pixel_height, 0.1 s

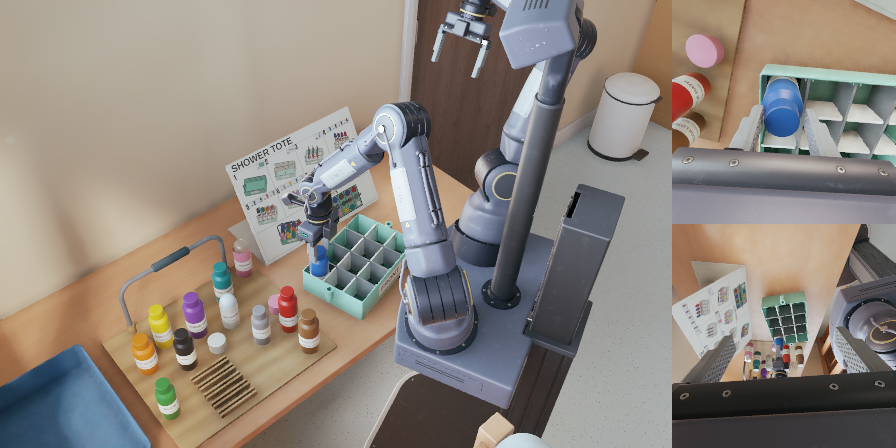R 302 942 1546, -24 92 -30, 77 0 -64, 110. L -48 1274 1204, 0 100 0, 57 0 82, 45. Base. Camera 1412, 0 70 72, 100 0 0

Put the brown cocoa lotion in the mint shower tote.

R455064470 L318244165500500500500 B500500500
